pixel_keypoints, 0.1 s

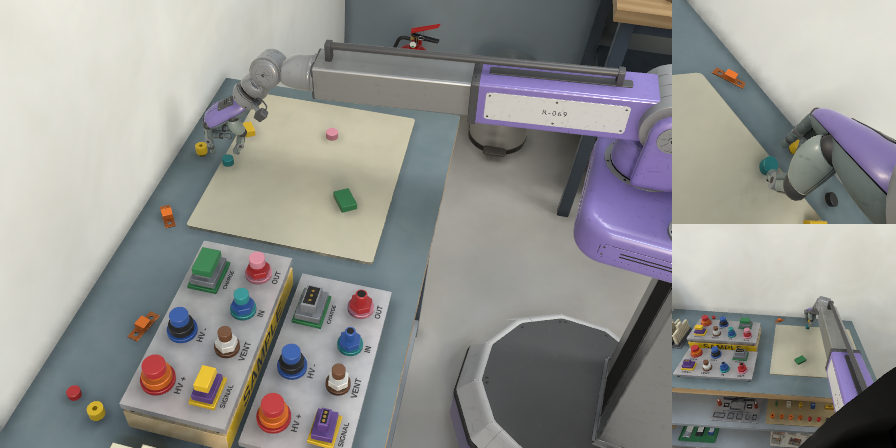R -250 -168 1590, -1 69 72, -100 1 -2, 18, tips 15 21 122, 15 73 123, 7 36 86, -8 31 78, -18 32 70. Base. Camera 1086, 1 -69 -72

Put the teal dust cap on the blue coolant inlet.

R383323501397388501383388501t500500500i501500500m500501501r500500500l500500500 B500500500
